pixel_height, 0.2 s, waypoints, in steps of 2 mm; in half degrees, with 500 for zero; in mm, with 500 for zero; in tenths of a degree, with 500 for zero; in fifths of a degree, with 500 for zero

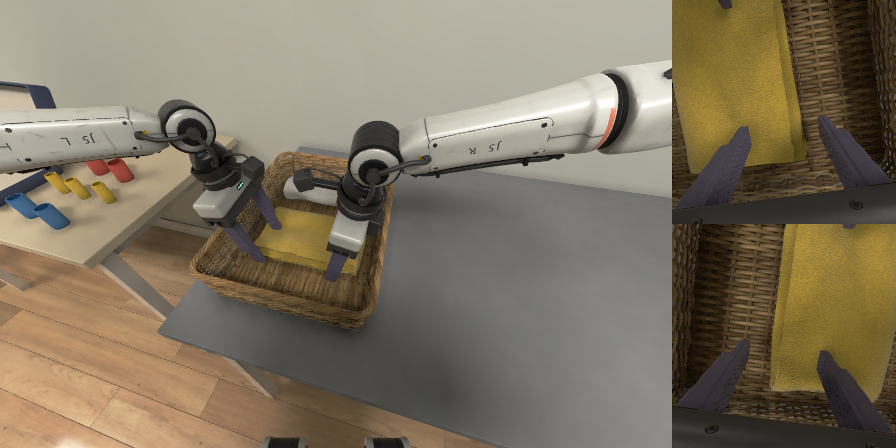R 3 402 296, -18 98 13, 26 -8 96, 76. L -149 398 339, 23 97 3, -26 9 -96, 76. Base. Head 0 46. Camera 1235, 0 72 70, 100 0 0

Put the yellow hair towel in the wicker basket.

R340230459501500500529 L254214459501500500529 B500500500 E501500
